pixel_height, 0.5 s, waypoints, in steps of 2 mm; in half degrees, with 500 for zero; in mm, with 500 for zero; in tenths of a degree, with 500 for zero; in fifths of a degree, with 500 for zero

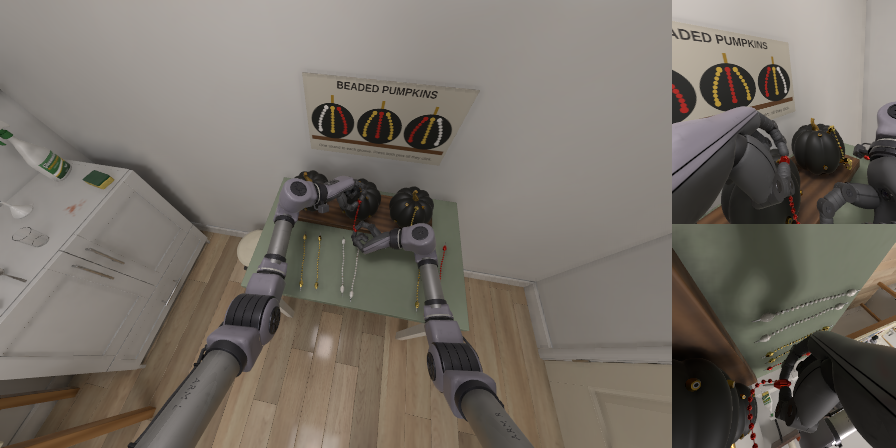R 60 666 367, -73 3 68, -49 67 -56, 0, tips 14 36 108, 22 56 109, 5 45 63, -12 43 56, -28 40 51. L 78 588 421, 63 77 -8, -56 38 -74, 1, tips 15 -35 108, 22 -56 110, 5 -45 63, -12 -43 56, -28 -40 51. Base. Head 0 60. Camera 1592, 0 87 50, 100 0 0

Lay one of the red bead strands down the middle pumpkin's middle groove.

R352223457507516527500t504513493i499488493m500500500r500500500l500500500 L359197499499479486499t501493496i499506496m500500500r500500500l500499500 B500500500
